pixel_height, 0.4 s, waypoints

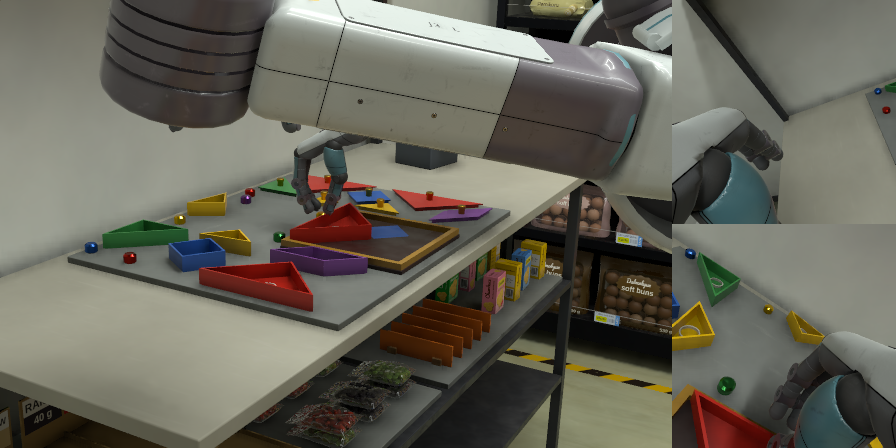R -21 477 1667, 0 100 -2, -85 1 53, 14, tips 22 41 153, 34 75 155, 9 75 154. L -124 223 1170, 0 100 0, 99 0 -17, 119, tips 22 14 152, 30 -130 154, 6 -130 154. Camera 549, 1 30 96, 100 -2 0

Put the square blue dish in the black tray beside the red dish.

R248200096502536499501t500500500i500500500m500500500 L233116325
